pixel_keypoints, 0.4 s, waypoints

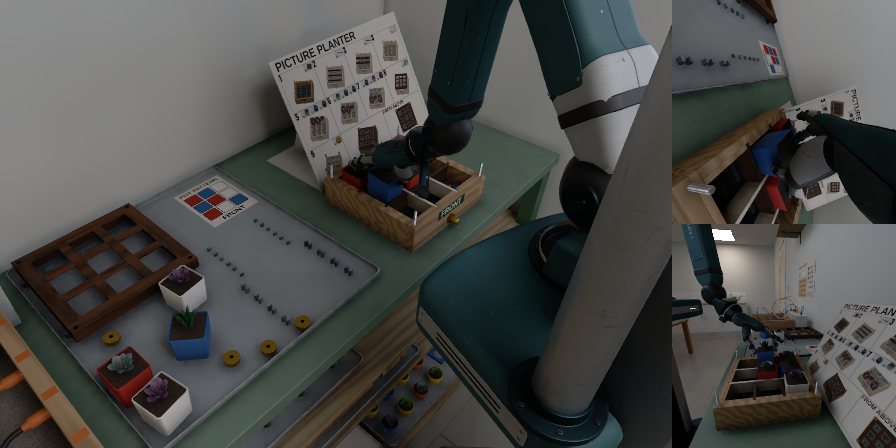R 123 -87 1060, 25 43 87, -83 -37 42, 69, tips 17 42 122, 27 143 97, 4 109 125. Base. Camera 730, -1 -76 -65

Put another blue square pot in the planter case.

R551404520577460522545440515t500505498i500500500m500494501 B500500500
